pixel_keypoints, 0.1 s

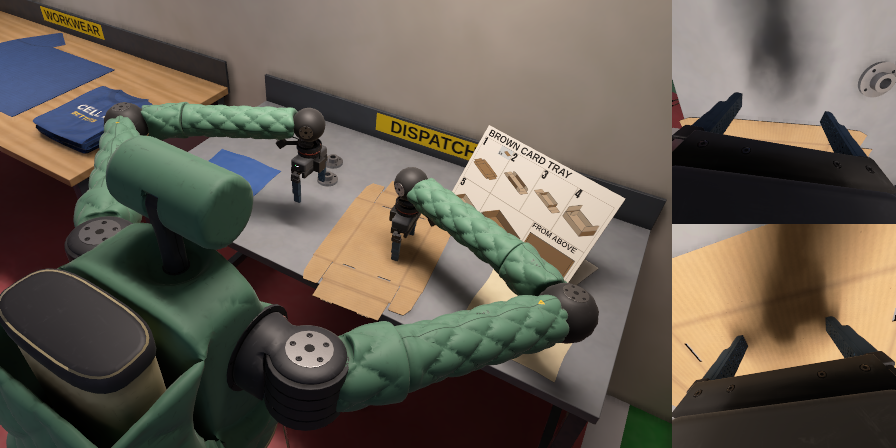R 190 55 1529, -2 76 65, -46 58 -68, 110. L -76 -106 1572, -2 76 66, 55 -54 64, 110. Base. Camera 1054, 2 -76 -65

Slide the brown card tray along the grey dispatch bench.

R560480502567507503546550500 L473392500 B500500500
